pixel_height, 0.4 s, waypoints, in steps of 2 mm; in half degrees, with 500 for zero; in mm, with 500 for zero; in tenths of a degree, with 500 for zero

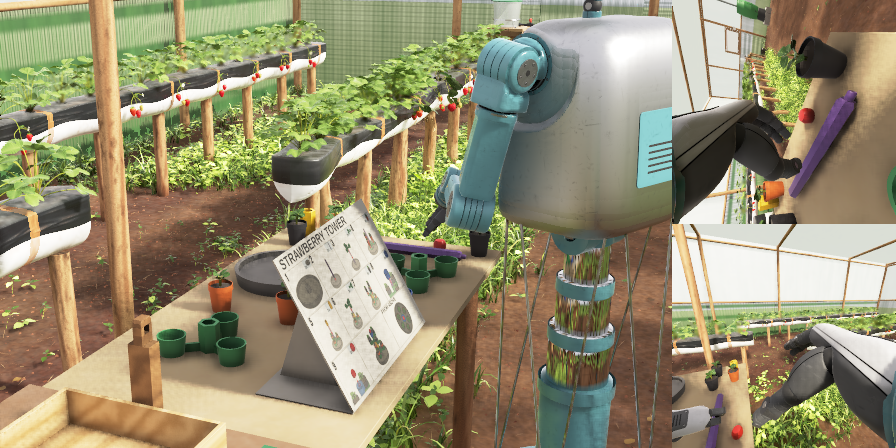R 462 469 2287, -76 64 -14, -42 -31 85, 96, tips 15 -12 123, 21 106 124, 4 106 125. L 241 703 2187, -51 82 27, -38 7 -92, 37, tips 16 -23 123, 21 -73 125, 4 -77 125. Base. Camera 1520, 0 30 95, 100 0 0

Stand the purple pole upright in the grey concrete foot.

L426230405500500500507t500506501i500497501m500500501
